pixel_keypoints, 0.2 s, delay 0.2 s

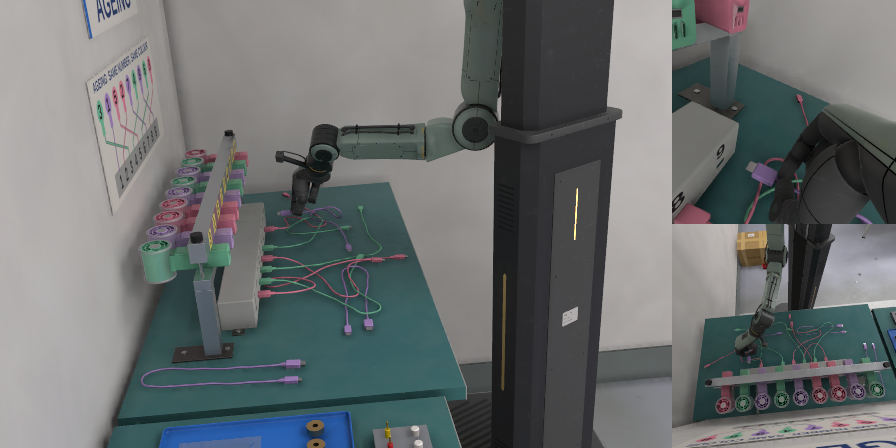R -105 -26 1880, -23 91 34, -8 -37 93, 0, tips 22 46 129, 25 63 131, 8 54 76, -14 52 68. Base. Camera 713, -7 -92 -38

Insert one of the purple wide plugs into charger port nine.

R462428502453495501452491501t501508496i502491495m500500500r500500500 B500500500
